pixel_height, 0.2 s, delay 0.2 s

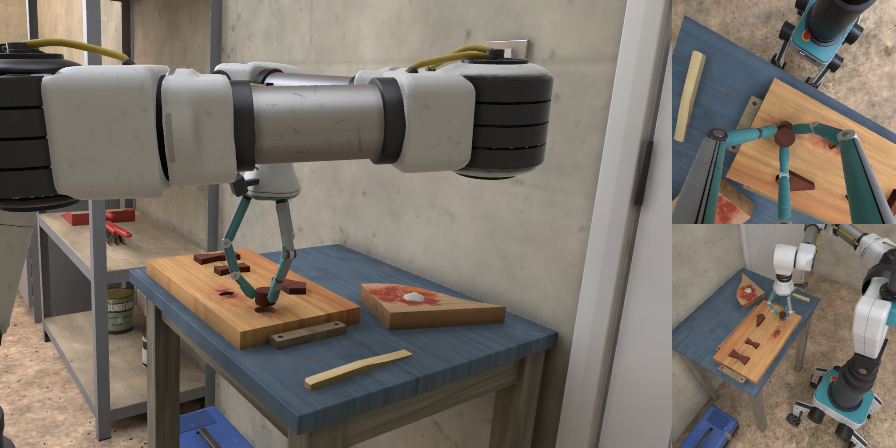R -86 293 826, 0 100 0, -56 0 83, 26, tips 0 -18 198, 17 10 199, -17 10 199. Camera 350, 1 22 98, 100 -6 0

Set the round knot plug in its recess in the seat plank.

R266295051500500500485t500515495i480488492m520488492
